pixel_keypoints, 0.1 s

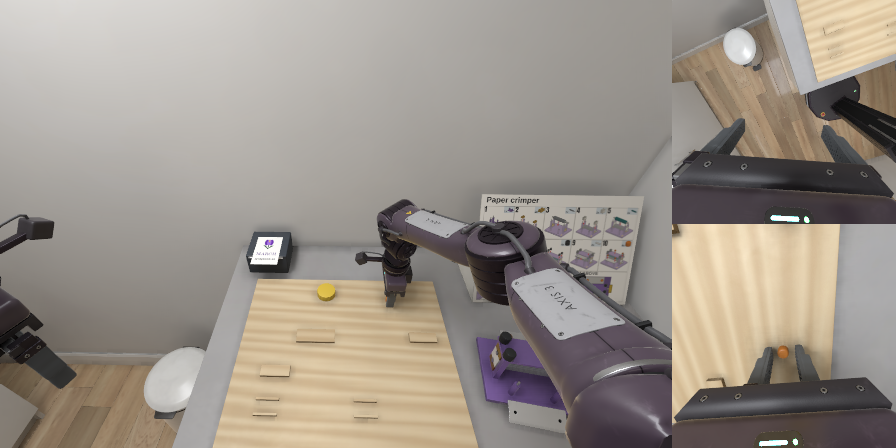R 147 202 872, -1 77 64, 2 -64 77, 31. L -385 166 402, 0 77 64, 89 29 -35, 110. Base. Camera 737, 0 -77 -64

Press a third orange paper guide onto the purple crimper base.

R557563500552614510551601490 L136605501 B500500500
